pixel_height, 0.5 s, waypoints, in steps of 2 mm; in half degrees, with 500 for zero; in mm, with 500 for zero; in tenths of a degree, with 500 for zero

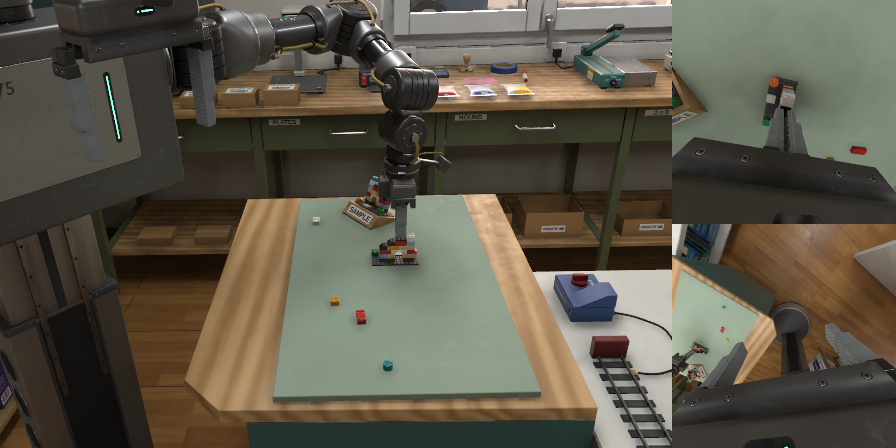R -178 183 556, 0 100 0, -70 0 -72, 110. L 110 597 1118, 0 100 0, -2 0 -100, 4. Base. Camera 1545, -2 46 89, 100 3 0

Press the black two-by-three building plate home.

R150127681 L400231470500500500503 B500500500
